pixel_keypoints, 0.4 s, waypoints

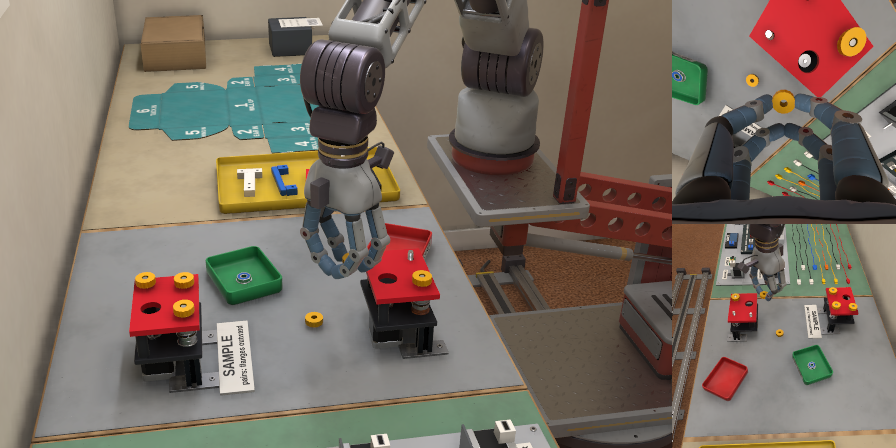R 9 50 1046, 0 86 51, 77 32 -56, 19, tips 18 -18 147, 18 18 146, -18 6 143, -18 -6 143. Camera 1502, 0 -87 -50

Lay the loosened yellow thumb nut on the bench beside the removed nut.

R478473510478585509479601510t500515494i500479491m500491496r500510495
